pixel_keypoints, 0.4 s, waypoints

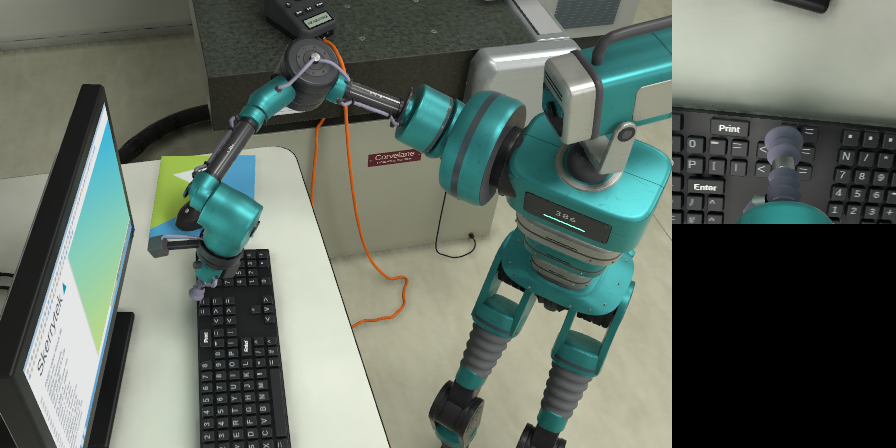R -221 111 1246, -41 66 63, -45 -75 49, 40. Camera 1054, 3 -70 -71

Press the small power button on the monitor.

R387486563339563543338519546
